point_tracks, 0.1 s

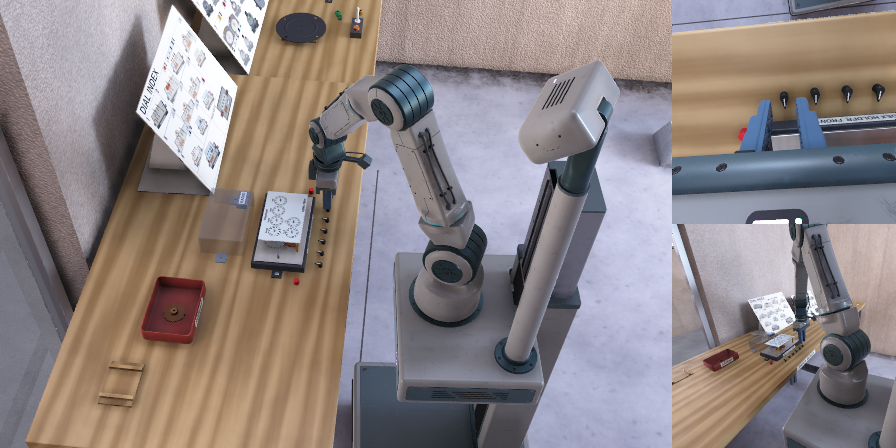R -19 -60 1974, -1 66 75, -10 75 -66, 23. Base. Camera 1489, 2 -66 -75
0: (327.3, 162.7, 1.884)
1: (328.0, 191.7, 1.988)
2: (326.2, 204.7, 1.960)
base: (0.000, 0.000, 0.000)

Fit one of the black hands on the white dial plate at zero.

0: (327.0, 166.7, 1.893)
1: (327.8, 195.3, 1.997)
2: (325.9, 208.3, 1.968)
